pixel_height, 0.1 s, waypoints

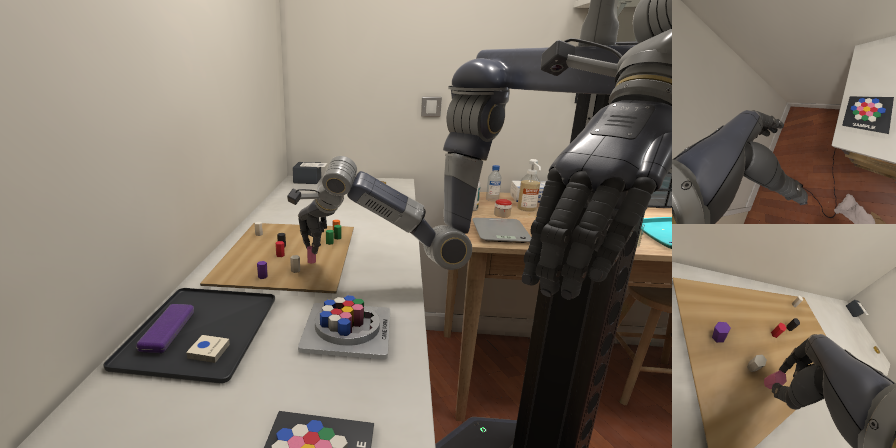R -67 447 1057, 0 100 1, -53 0 85, 8, tips 15 30 124, 15 62 125, 6 44 69, -10 40 60, -21 40 55. L 213 169 373, 0 100 0, 79 0 62, 96, tips 15 12 123, 21 -106 124, 4 -106 125, -13 -107 122, -28 -104 102. Base. Camera 522, 0 34 94, 100 1 0

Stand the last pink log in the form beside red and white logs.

R311235107500499500492t501511497i501489497m500500498r500500499l500500499 L572255353 B500500501
